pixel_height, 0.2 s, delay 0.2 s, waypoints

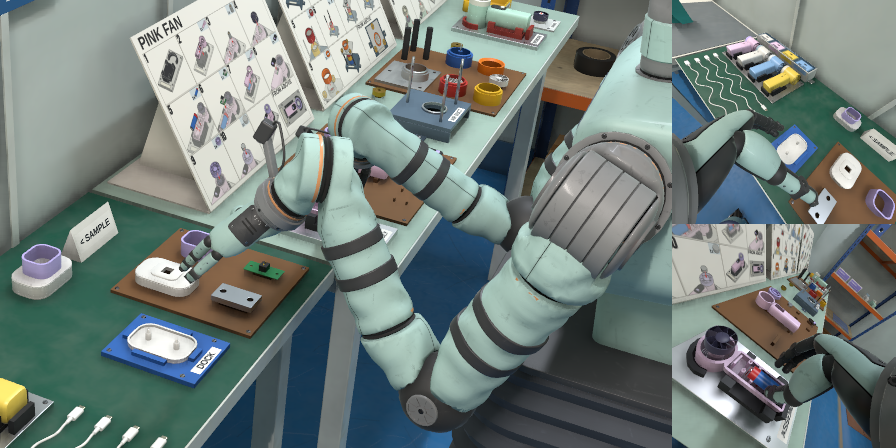R 101 831 1533, -14 99 6, 38 0 92, 28, tips 13 20 105, 20 59 106, 5 61 105. L -75 722 1179, -26 66 71, 65 -43 63, 81, tips 13 10 103, 18 -89 104, 3 -90 105. Base. Camera 897, 5 50 87, 100 -10 0

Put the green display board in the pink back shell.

R347189075500500500499t500500500i500500500m500498500 L216242175501500500500 B500501500
